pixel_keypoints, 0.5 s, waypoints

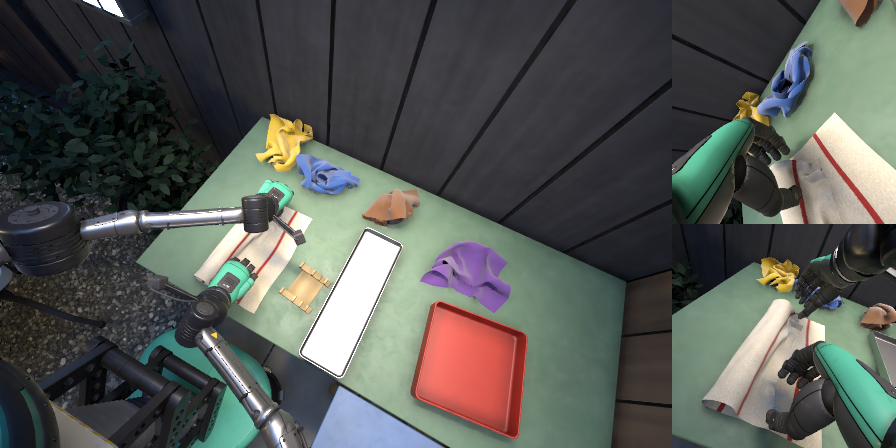R -264 133 744, -33 25 91, 51 -76 40, 42, tips 15 18 125, 21 75 126, 4 75 125, -13 76 121, -28 77 109. L -163 -40 830, -33 27 91, -48 78 -41, 42, tips 15 -18 124, 21 -75 125, 4 -75 125, -13 -76 121, -28 -78 109. Base. Camera 1560, 5 -43 -90

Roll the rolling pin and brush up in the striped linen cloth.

R399570428393600436406569437t500500500i500500500m500500500r500499500l500500500 L429432446421475457438452456t500501500i500500500m500499500r500500500l500500500 B500500500
